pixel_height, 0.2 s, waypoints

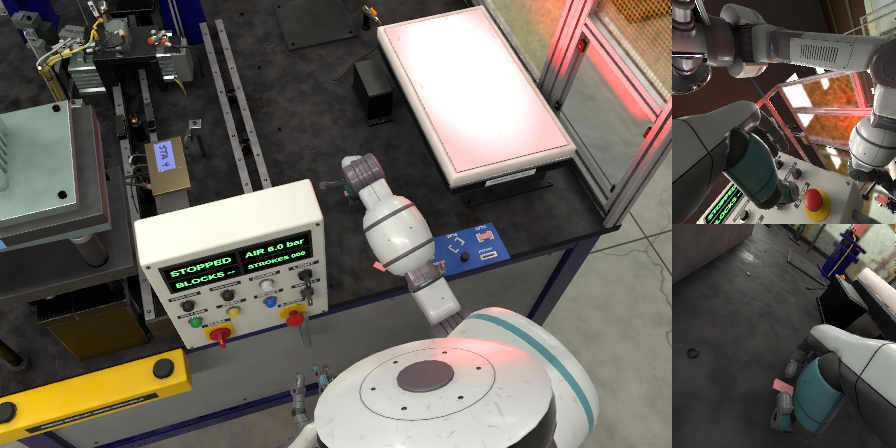R 29 1414 1021, 1 100 -2, -4 2 100, 13, tips 24 35 134, 26 82 135, 9 54 92. L -66 1232 426, -9 -14 99, -65 76 5, 50, tips 21 -23 153, 30 -93 154, 6 -93 154. Base. Camera 1413, -1 84 54, 100 1 0

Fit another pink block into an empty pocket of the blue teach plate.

R351192000500500500499t500501500i499500500m500500500 L310377181500500500501t500500500i500500500m500500500 B500500500
